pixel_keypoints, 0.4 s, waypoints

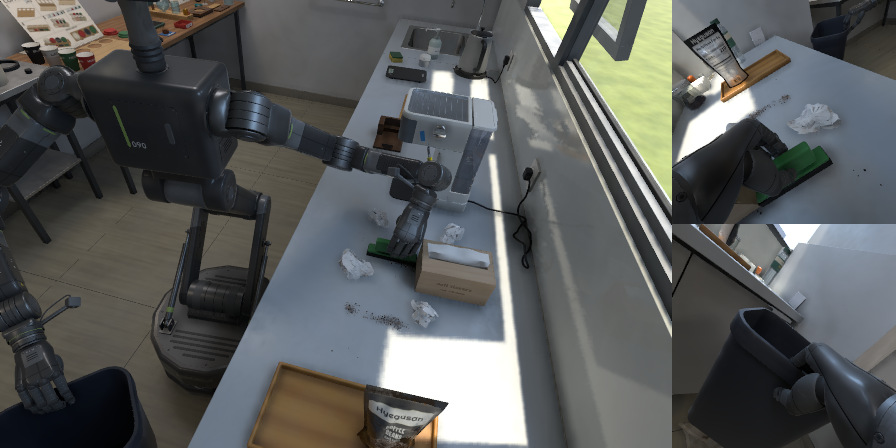R -591 383 819, 23 91 35, 59 16 -79, 0, tips 15 38 124, 20 54 125, 3 52 125, -12 52 120, -27 61 108. L 153 63 1021, -26 63 73, 33 -66 68, 12, tips 15 -30 125, 19 -58 126, 4 -58 125, -12 -56 122, -27 -56 109. Base. Camera 1583, 7 -73 -68

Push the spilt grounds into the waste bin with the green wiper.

R205693499232754499233761499t503535481i500486494m502489494r500497499l500500500 L572492498555531494554538502t502470488i501518492m500502499r501503499l500501500 B499500500
